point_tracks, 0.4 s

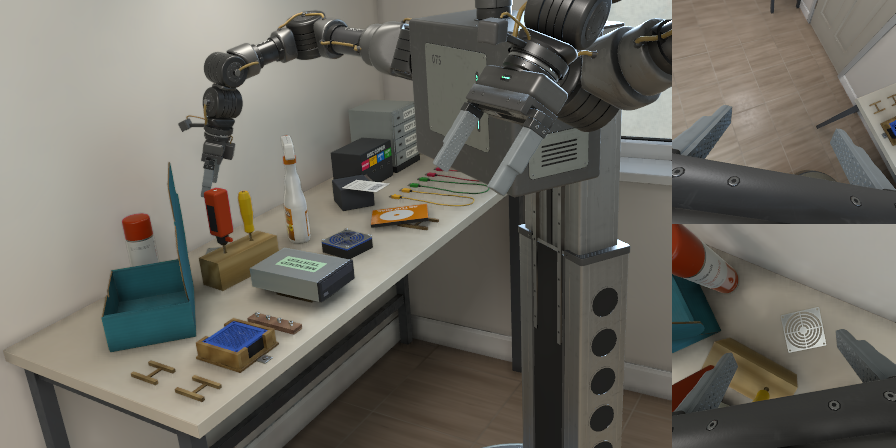R -311 -97 1864, -21 91 35, 0 -36 93, 110. L 154 -61 861, -51 86 5, -37 -28 89, 110. Base. Camera 1520, -10 -93 -35
0: (216.0, 137.3, 1.822)
1: (204.5, 192.2, 1.803)
2: (212.5, 175.9, 1.924)
10: (525.4, 77.6, 0.855)
11: (441.8, 157.8, 0.919)
12: (502.8, 182.1, 0.804)
base: (0.000, 0.000, 0.000)

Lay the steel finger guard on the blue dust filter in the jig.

0: (221.6, 176.1, 1.885)
1: (210.3, 229.5, 1.866)
2: (217.6, 211.4, 1.987)
10: (525.4, 77.8, 0.855)
11: (441.8, 158.0, 0.919)
12: (503.0, 182.3, 0.804)
